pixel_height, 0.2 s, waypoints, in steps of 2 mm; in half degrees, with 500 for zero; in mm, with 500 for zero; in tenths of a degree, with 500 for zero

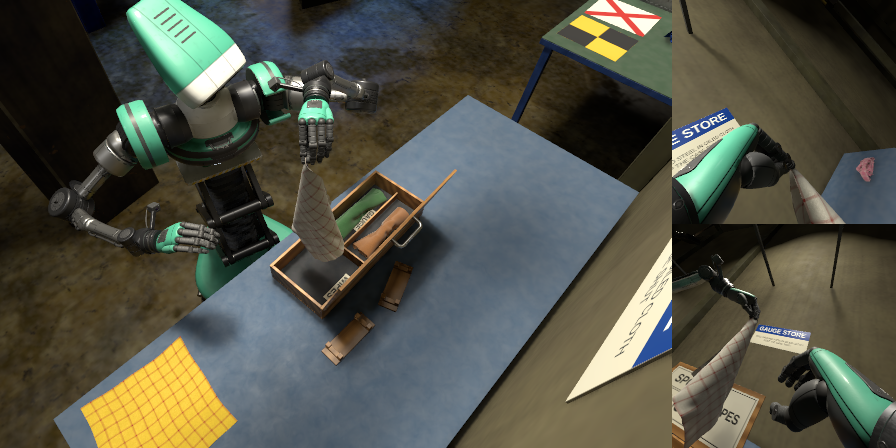R -295 935 593, 94 33 -4, 31 -93 -20, 30, tips 15 24 124, 21 69 125, 4 70 125, -13 70 122, -28 72 109. L -50 716 673, -2 71 -71, 0 71 71, 0, tips 13 -51 122, 22 -49 125, 3 -51 125, -13 -47 122, -27 -49 110. Base. Camera 2069, 2 82 57, 100 -2 0

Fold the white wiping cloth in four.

R212239567500500500501t500499500m500500500l500500500 L306157677500500500500t507468480i496523488m502511494r500500500l500499500 B500514434
